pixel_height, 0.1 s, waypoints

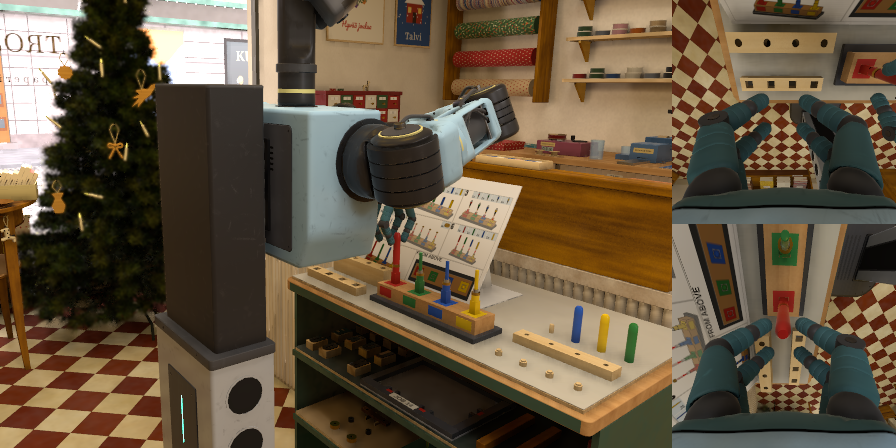R 130 324 1276, 0 100 0, -77 0 -64, 23, tips 18 -20 131, 19 20 131, -19 19 131, -19 -19 131. L 19 287 1378, 0 100 -1, 61 -1 -79, 30, tips 18 23 131, 19 -23 131, -19 -23 131, -19 23 131. Base. Camera 481, 0 23 97, 100 -1 0

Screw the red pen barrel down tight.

R389237158500375500501t500501500i500500500m500500500r500500500 L341209195501500501501t500502500i500500500m500500500r500500500 B500500500
